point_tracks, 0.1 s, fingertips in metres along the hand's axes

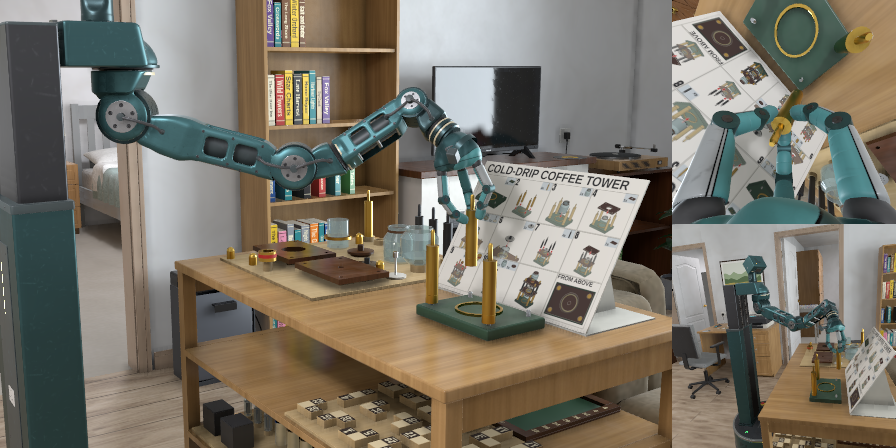R 263 -19 1612, 25 97 5, -71 15 68, 18, tips 0 -17 151, 15 9 152, -15 9 151. Base. Camera 1273, -1 -98 -18
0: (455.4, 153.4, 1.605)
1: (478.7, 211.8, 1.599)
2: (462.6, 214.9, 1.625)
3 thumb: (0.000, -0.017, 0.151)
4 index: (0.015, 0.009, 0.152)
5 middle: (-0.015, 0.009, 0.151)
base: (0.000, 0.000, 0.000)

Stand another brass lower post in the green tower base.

0: (455.1, 164.1, 1.595)
1: (475.2, 223.6, 1.591)
2: (465.3, 225.5, 1.607)
3 thumb: (0.000, 0.003, 0.140)
4 index: (-0.013, -0.006, 0.132)
5 middle: (0.013, -0.006, 0.132)
